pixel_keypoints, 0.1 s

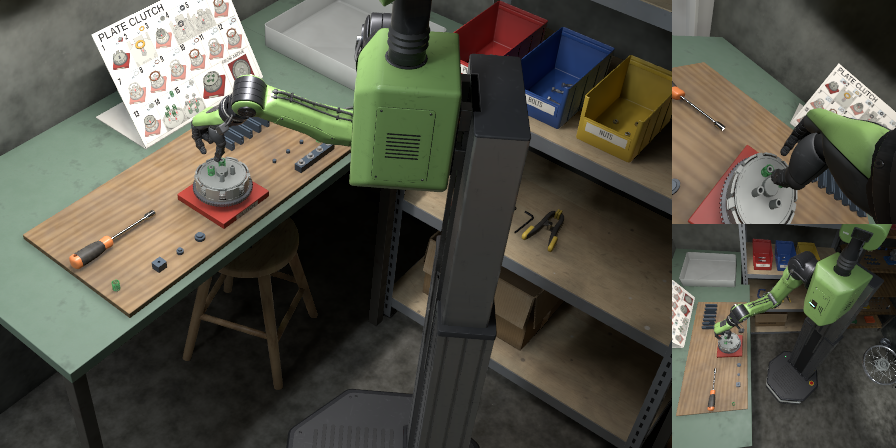R -279 -159 2065, -4 72 70, -81 -44 40, 13, tips 15 27 125, 15 67 125, 7 43 74, -10 40 66. Base. Camera 2317, 4 -73 -69

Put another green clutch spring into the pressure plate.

R371328500380397500369388500t500499500i500500500m500500500r500500499 B500500504
